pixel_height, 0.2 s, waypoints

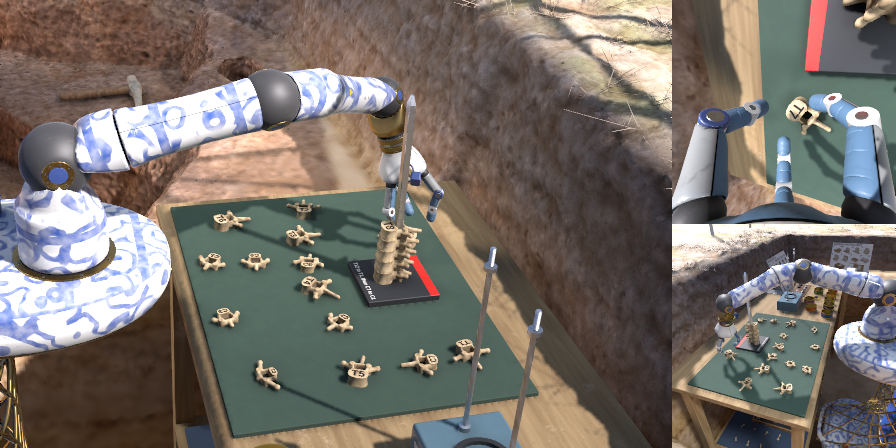R 215 1038 1759, 33 94 -9, -91 34 24, 57, tips 0 -28 147, 35 20 147, -35 21 147. Base. Camera 1110, 3 52 86, 100 -6 0

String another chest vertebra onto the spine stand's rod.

R414217069500500500501t500501500i500500500m500500500 B500500500
